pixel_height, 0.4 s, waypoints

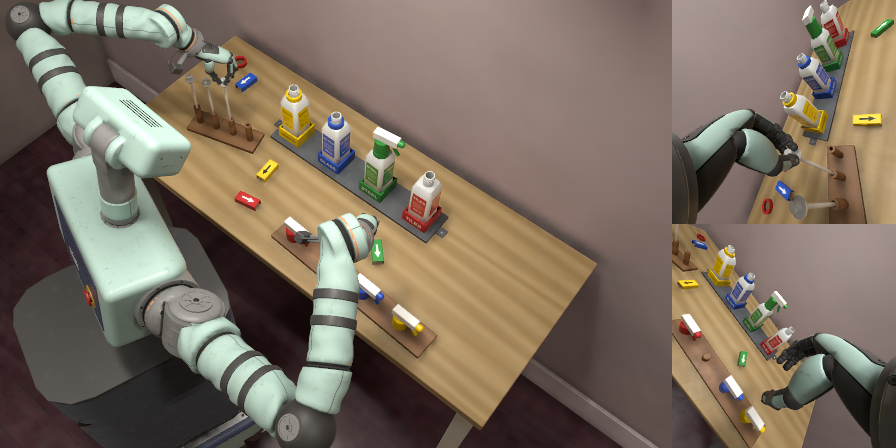R 50 1078 608, 0 100 0, 49 0 87, 40, tips 12 13 105, 20 65 106, 6 66 105. L -265 1167 1114, 0 100 0, -96 0 -27, 4, tips 13 -30 104, 20 -44 105, 5 -50 105. Base. Camera 1385, 0 85 52, 100 0 0

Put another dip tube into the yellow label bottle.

R359246307500500500501t500500500i500500500m500500500 L230061286500487501496t501490497i499503499m500506498
